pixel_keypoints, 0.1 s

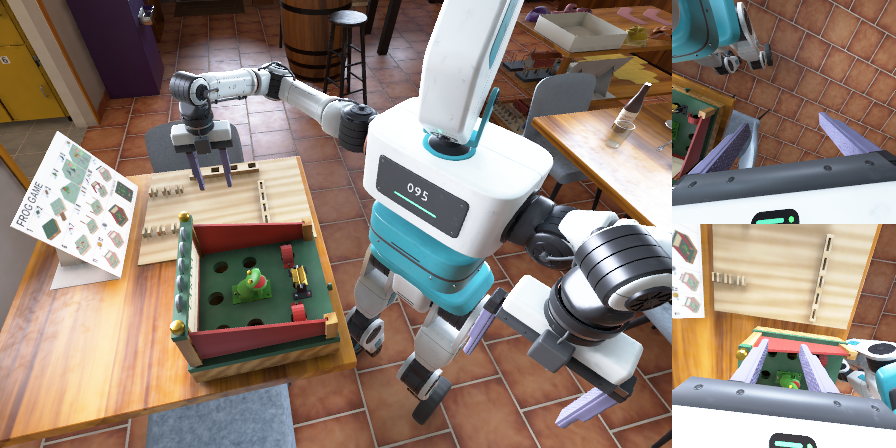R -315 -108 974, -2 69 73, 97 -15 17, 58. L 252 216 520, -2 69 73, 71 52 -47, 128. Base. Camera 939, 2 -69 -73

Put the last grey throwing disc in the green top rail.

R378368525372428523405421524 L716669500731789500632675500 B500500500
